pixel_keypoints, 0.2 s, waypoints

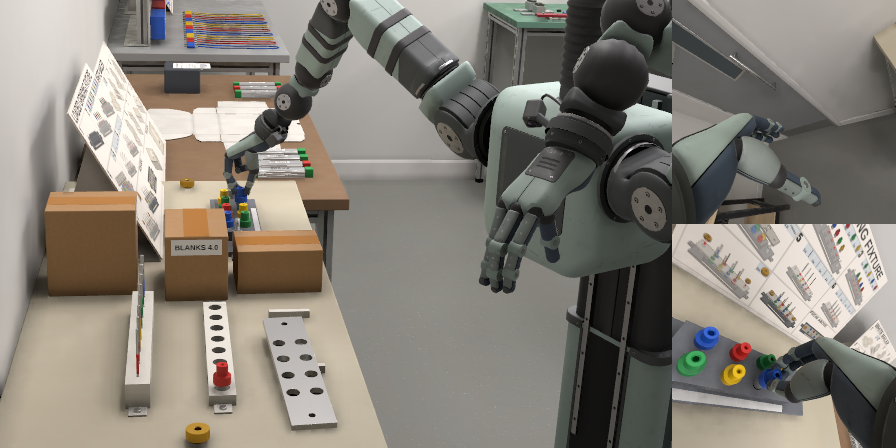R -179 -68 2129, -3 94 33, -94 -13 31, 7, tips 13 30 105, 20 51 106, 5 48 105, -8 36 49. L 180 40 1083, -4 94 33, 72 -21 66, 81, tips 13 10 103, 18 -89 104, 3 -89 105, -11 -90 102. Base. Camera 718, 4 -94 -33

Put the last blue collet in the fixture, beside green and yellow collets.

R406360502410451502400450501t501507498i499493497m500499500r500500501 L696381500715542500652578500 B500500500
